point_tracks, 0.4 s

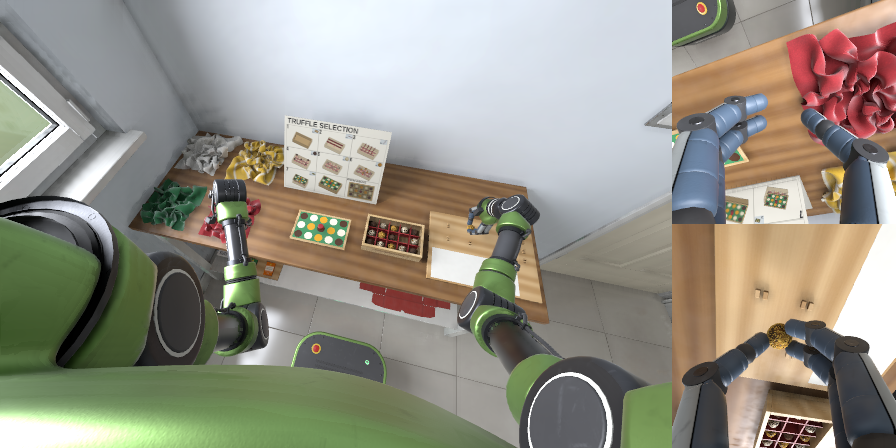R 511 13 940, 0 49 87, 10 87 -49, 14, tips 0 -22 145, 12 9 146, -12 8 147. L -340 -10 887, 0 49 87, -81 -51 29, 32, tips 0 25 145, 12 -24 146, -12 -24 147. Base. Camera 1709, 0 -49 -87
0: (488.6, 209.3, 0.835)
1: (470.0, 222.7, 0.948)
2: (473.2, 230.6, 0.931)
3: (0.000, -0.022, 0.145)
4: (0.012, 0.009, 0.146)
5: (-0.012, 0.008, 0.147)
10: (225.7, 201.0, 0.782)
11: (233.5, 216.6, 0.894)
12: (243.7, 224.0, 0.879)
13: (0.000, 0.025, 0.145)
14: (0.012, -0.024, 0.146)
15: (-0.012, -0.024, 0.147)
base: (0.000, 0.000, 0.000)

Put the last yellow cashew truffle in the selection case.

0: (463.1, 209.8, 0.829)
1: (447.4, 225.4, 0.937)
2: (450.8, 229.7, 0.928)
3: (0.000, -0.014, 0.143)
4: (0.012, 0.005, 0.145)
5: (-0.012, 0.000, 0.144)
10: (225.6, 200.9, 0.782)
11: (233.5, 216.5, 0.895)
12: (243.7, 224.0, 0.879)
14: (0.012, -0.023, 0.146)
